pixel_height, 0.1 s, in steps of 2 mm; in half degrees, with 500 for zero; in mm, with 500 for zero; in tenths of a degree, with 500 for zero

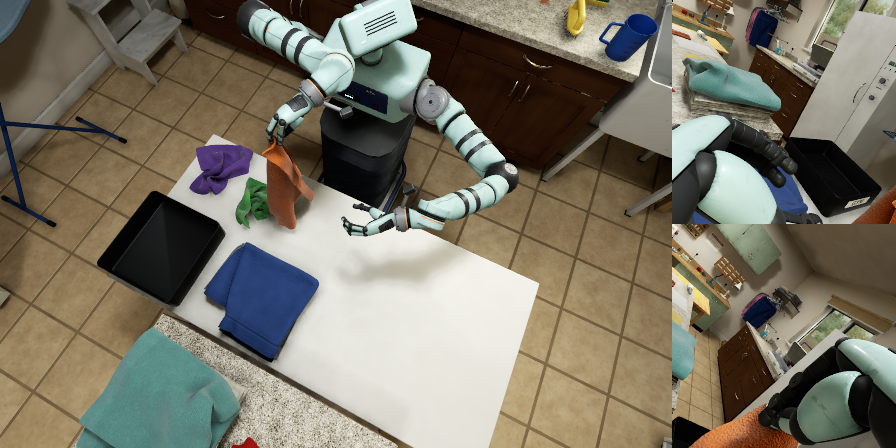R -124 737 500, -43 84 -34, -65 -55 -52, 0, tips 10 40 103, 17 35 103, 2 45 108. L 48 901 390, -76 33 56, 59 0 81, 34, tips 13 -15 105, 18 -62 106, 3 -61 105. Base. Camera 2014, 1 93 37, 100 -1 0

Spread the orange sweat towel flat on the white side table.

R277140639500500500500t508533478i497481487m503481489 L340213565501515501494t500496500i500504500m500502500 B500500500
